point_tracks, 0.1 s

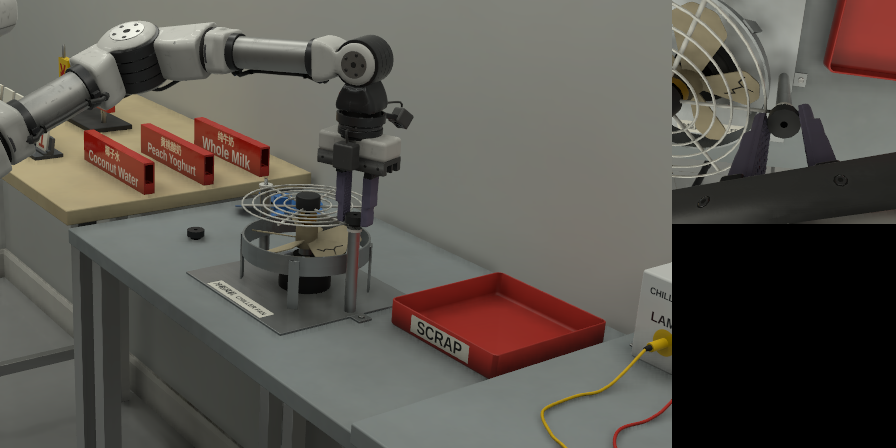R 28 -13 1612, -5 94 33, 83 22 -51, 29. Camera 667, 5 -94 -33
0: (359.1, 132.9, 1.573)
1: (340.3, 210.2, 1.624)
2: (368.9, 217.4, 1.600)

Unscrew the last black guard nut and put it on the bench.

0: (359.3, 132.4, 1.572)
1: (341.5, 212.2, 1.613)
2: (367.7, 214.3, 1.610)
